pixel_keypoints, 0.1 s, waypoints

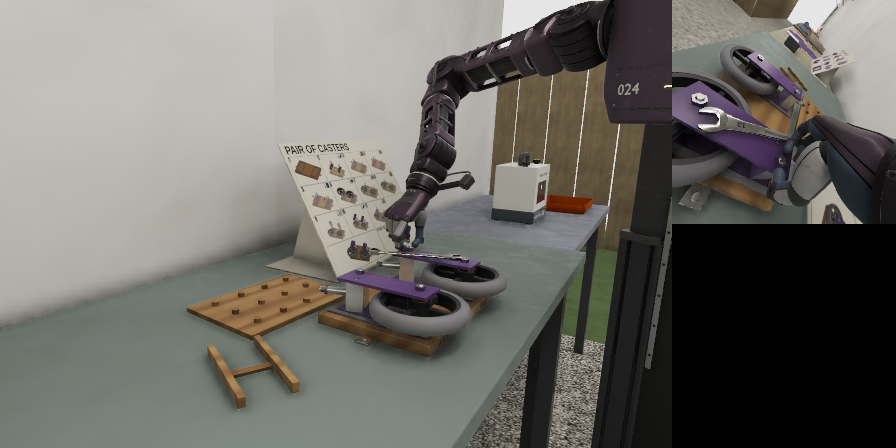R 138 50 888, -1 98 21, -71 14 -69, 13, tips 13 21 91, 15 57 91, 6 36 58, -8 34 51, -18 33 47. Base. Camera 307, 1 -98 -21

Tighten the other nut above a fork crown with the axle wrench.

R573444499573534505567540493t501501500i500499500m500500504r500500505l500500503 B500500500
